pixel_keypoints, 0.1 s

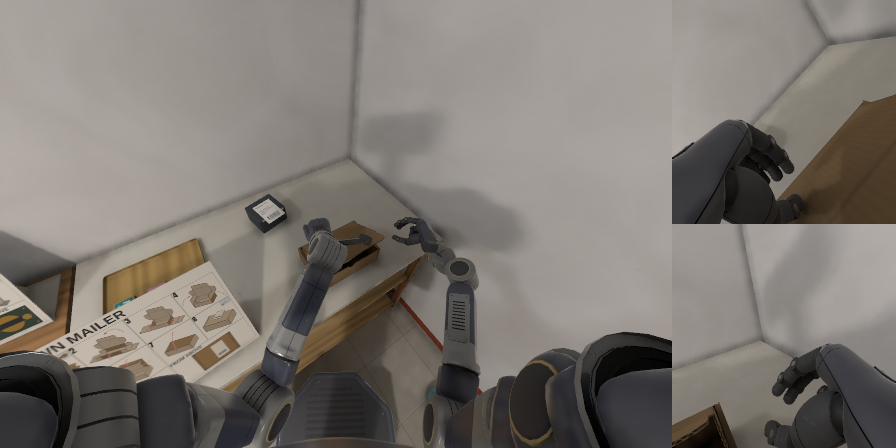R 201 24 730, -64 3 76, 35 -88 33, 24, tips 15 27 124, 24 66 126, 6 66 125, -10 40 66, -21 39 59. L -41 52 713, -5 44 90, 22 88 -42, 22, tips 15 -29 124, 21 -66 126, 4 -66 125, -13 -66 121, -28 -69 109. Base. Camera 726, 0 -64 -77

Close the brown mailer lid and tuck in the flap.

R598505469563518486565498481t500500500i500500500m500500500r500500499l500500500 L487509504489546496486523504t500504501i499501500m500501499l500500500 B500500500
